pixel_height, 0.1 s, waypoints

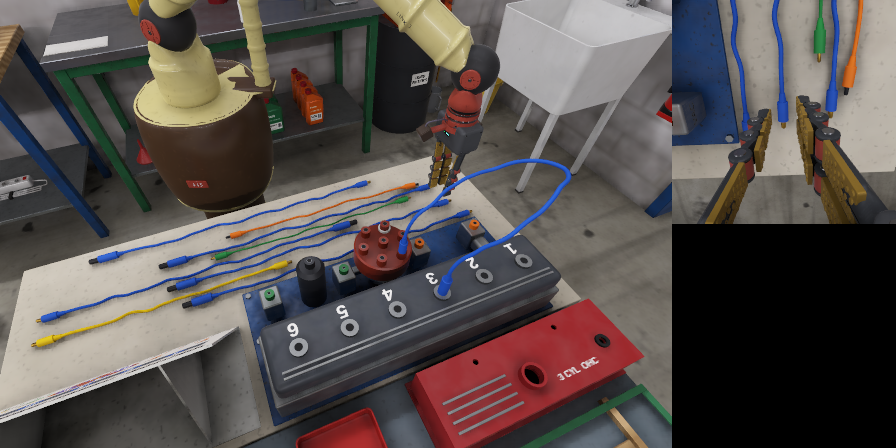R 243 582 621, 0 100 0, -36 0 93, 27. Base. Camera 659, -2 76 65, 100 2 0

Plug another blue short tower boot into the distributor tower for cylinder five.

R441185069500500500493 B501500500
